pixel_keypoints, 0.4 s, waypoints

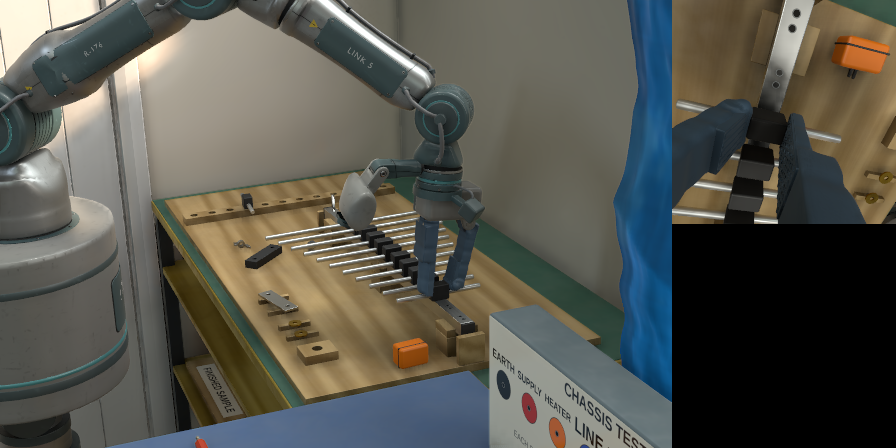R 133 87 1598, -6 96 29, -94 4 -34, 26. Base. Camera 707, -5 -94 -33

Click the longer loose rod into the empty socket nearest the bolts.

R599473501609592502573595500 B500500500
